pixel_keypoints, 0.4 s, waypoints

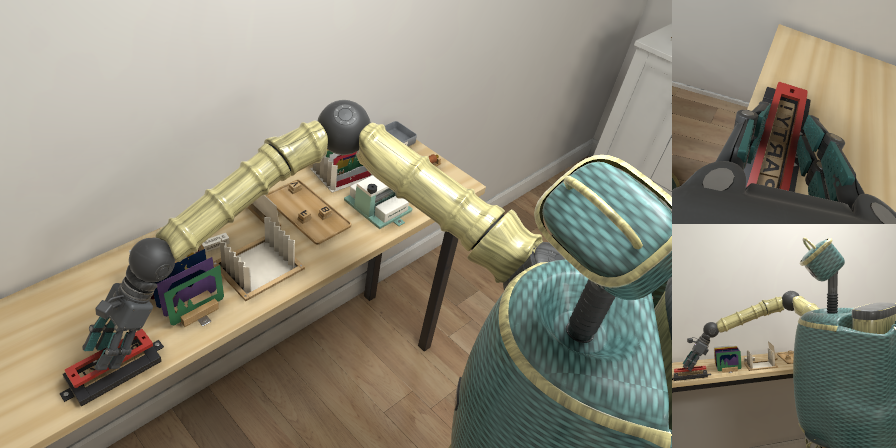R -473 261 1314, -50 83 25, -64 -55 54, 47. Base. Camera 1179, 6 -73 -68

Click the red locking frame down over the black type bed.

R293624505275706508263680502 B500500500
